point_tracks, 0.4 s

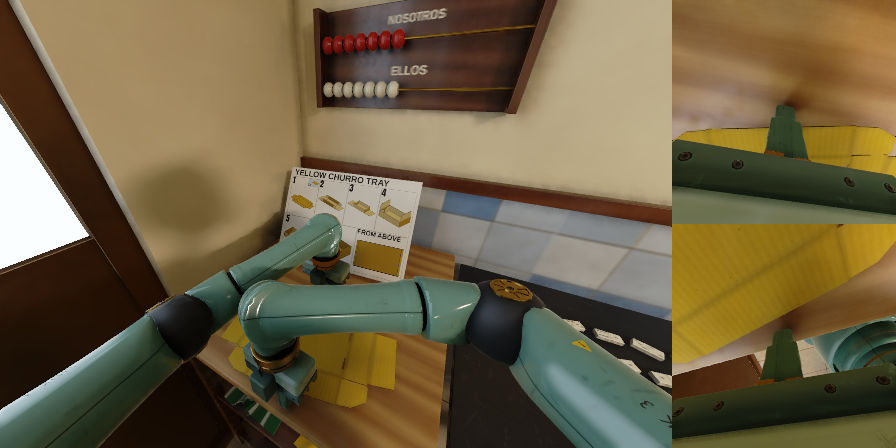R -88 305 393, 0 90 43, 86 22 -46, 0. L -24 186 600, 1 82 58, 86 29 -42, 0. Base. Camera 1244, 0 -86 -51
0: (277.1, 352.0, 0.341)
1: (280.5, 393.4, 0.398)
2: (289.1, 400.0, 0.389)
10: (324.5, 260.1, 0.531)
11: (329.3, 293.9, 0.596)
12: (323.0, 290.8, 0.605)
base: (0.000, 0.000, 0.000)

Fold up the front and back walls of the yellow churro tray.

0: (277.8, 355.4, 0.347)
1: (281.0, 395.5, 0.404)
2: (289.6, 402.2, 0.394)
10: (324.1, 263.2, 0.535)
11: (328.9, 296.6, 0.600)
12: (322.7, 293.4, 0.608)
